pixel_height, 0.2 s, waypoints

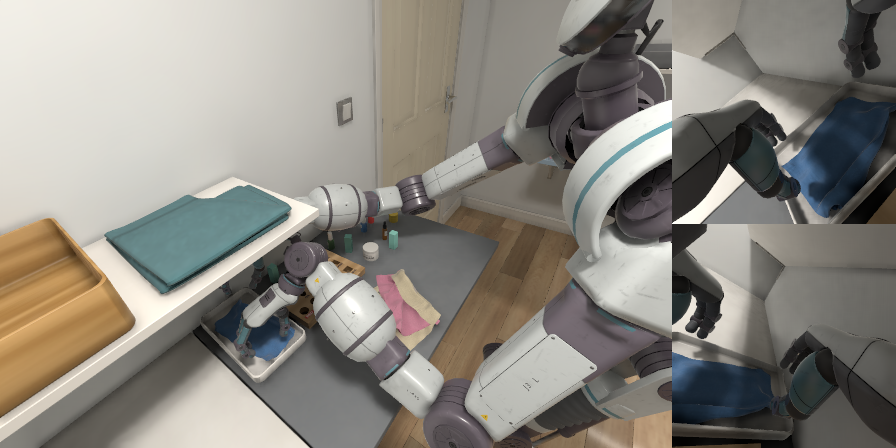R -341 644 656, -29 94 -17, -81 -34 -49, 54, tips 21 21 153, 30 95 154, 6 95 155. L -242 683 497, -10 99 -7, 83 12 55, 73, tips 21 -11 154, 29 -105 155, 6 -105 154. Base. Camera 755, -5 57 82, 100 9 0

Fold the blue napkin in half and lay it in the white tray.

R239285110500500500501t500500500i500500500m500500500 L265338072501497498488t500492500i501506500m500506500 B499500500
